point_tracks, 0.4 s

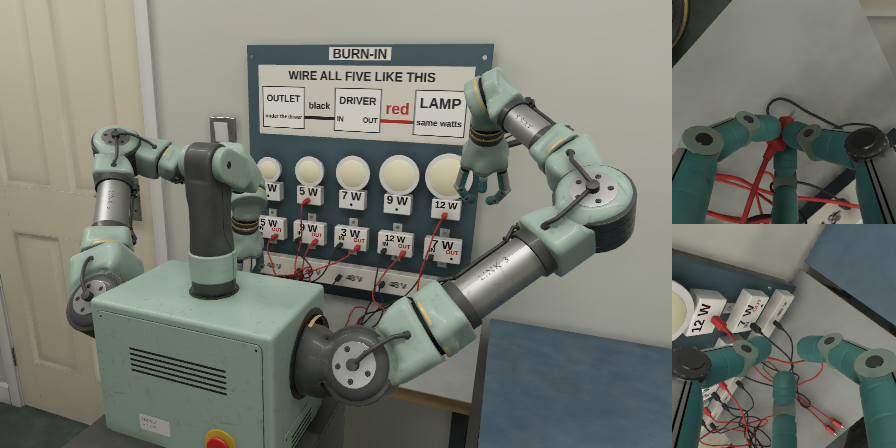R 300 -61 983, 16 65 74, -28 75 -60, 23, tips 0 -19 147, 17 10 146, -17 10 147. L -226 134 1132, -16 84 52, -83 -40 39, 6, tips 0 8 143, 12 -5 145, -11 -5 145. Base. Camera 583, 2 -96 -28
0: (484.5, 148.4, 0.894)
1: (481.5, 186.0, 0.996)
2: (479.6, 200.8, 0.970)
3: (0.000, -0.019, 0.147)
4: (0.017, 0.010, 0.146)
5: (-0.017, 0.010, 0.147)
10: (242.9, 238.0, 1.070)
11: (235.8, 277.3, 1.137)
12: (244.0, 282.1, 1.127)
13: (0.000, 0.008, 0.143)
14: (0.012, -0.005, 0.145)
15: (-0.011, -0.005, 0.145)
base: (0.000, 0.000, 0.000)

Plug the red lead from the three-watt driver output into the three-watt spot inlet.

0: (484.4, 148.4, 0.894)
1: (481.4, 186.0, 0.996)
2: (479.5, 200.7, 0.970)
5: (-0.016, 0.009, 0.146)
10: (230.7, 213.8, 1.061)
11: (228.5, 244.5, 1.154)
12: (231.0, 251.6, 1.140)
13: (0.000, 0.001, 0.139)
14: (-0.014, 0.001, 0.129)
15: (0.014, 0.004, 0.128)
